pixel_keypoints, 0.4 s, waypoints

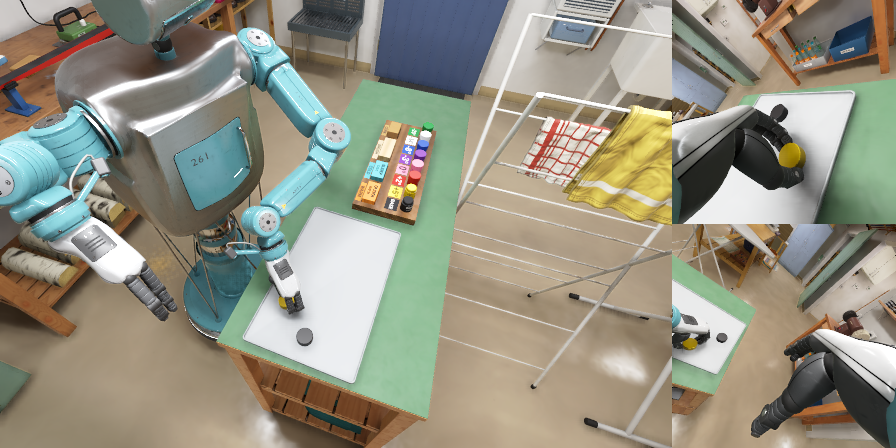R -303 100 531, -5 63 78, 81 48 -34, 96, tips 15 -12 123, 21 106 124, 4 106 125. L -122 188 839, -5 62 78, -62 -64 47, 36, tips 15 -19 124, 24 -72 125, 6 -69 126. Base. Camera 797, 4 -63 -78

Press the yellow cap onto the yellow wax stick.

R272528500 L447572493446601488455617499t502471492i498516496m499511495 B500500500
